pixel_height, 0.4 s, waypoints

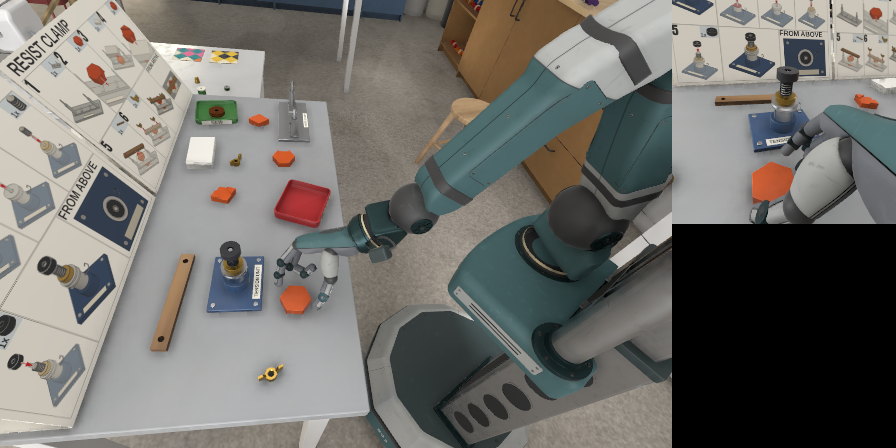R -6 503 280, -29 81 -51, -87 0 50, 41, tips 15 8 125, 15 85 126, 6 44 74. Base. Camera 539, 9 75 65, 99 -11 0

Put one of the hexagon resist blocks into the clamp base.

R294293026499500501501t500500500i500500500m500500499 B500500500
